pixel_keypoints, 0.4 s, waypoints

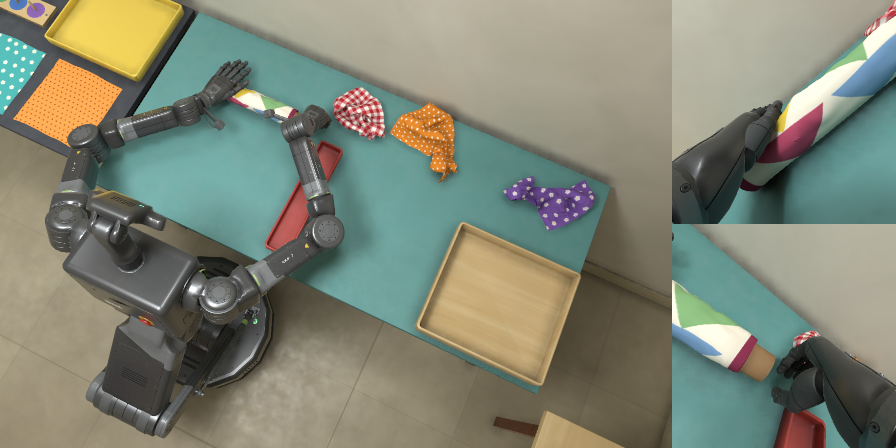R -78 -307 1735, 0 28 96, 44 -86 26, 21, tips 15 27 124, 21 63 126, 4 63 125, -12 66 122, -28 66 109. L -337 -435 1822, 25 -9 96, -53 82 21, 28, tips 52 -105 74, 26 -142 99, 4 -153 102, -17 -145 97, -40 -123 85. Base. Camera 1626, 1 -28 -96

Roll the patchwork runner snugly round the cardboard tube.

R473329503473362504477350502t501507499i500496499m500497499r500497500l500498500 L383298501395316501403295500t499500500i500498497m500500500r500500501l500501501 B500500500
